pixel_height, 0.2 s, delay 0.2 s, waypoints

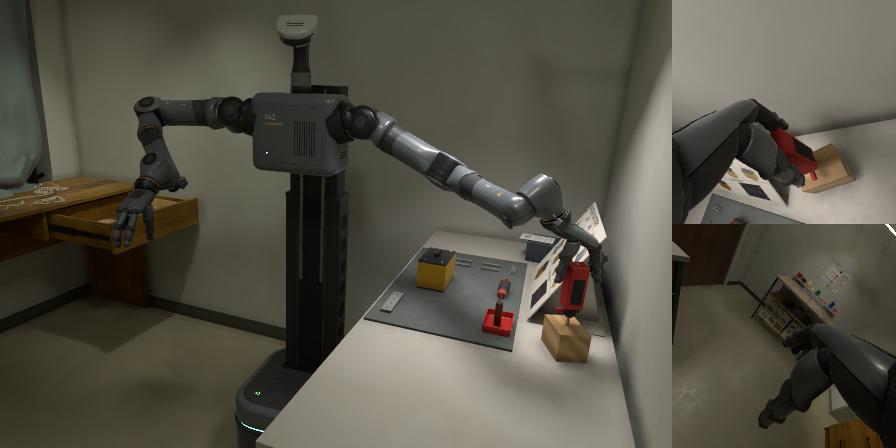R -521 422 1264, -5 99 -16, -24 -16 -96, 96, tips 17 -13 122, 29 106 123, 6 107 125, -13 40 67. L 567 413 1063, 4 100 7, -100 5 -9, 74, tips 17 -4 126, 28 -92 127, 6 -97 125, -17 -100 121. Base. Camera 613, 1 28 96, 100 -3 0

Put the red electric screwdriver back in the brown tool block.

R136238191500500500500t500500500i500500500m500500500r500500500 L571240284499499500515t500511498i501490497m500497500r500499500 B500500499
